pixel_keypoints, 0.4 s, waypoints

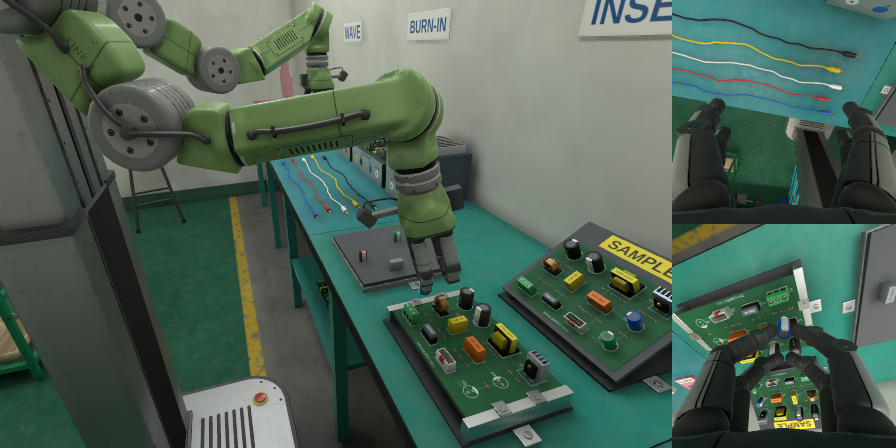R 150 78 555, 27 86 43, -2 -45 89, 12, tips 19 -14 147, 18 14 147, -18 9 145, -18 -8 145. L -46 -286 1057, 2 90 44, 46 38 -80, 126, tips 18 74 147, 18 -74 147, -18 -74 147, -18 74 147. Base. Camera 1227, -3 -90 -44

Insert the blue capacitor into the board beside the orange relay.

R631499374640633366643620345t500502499i500498499m500503501r500497501 L481282500494356500473343500
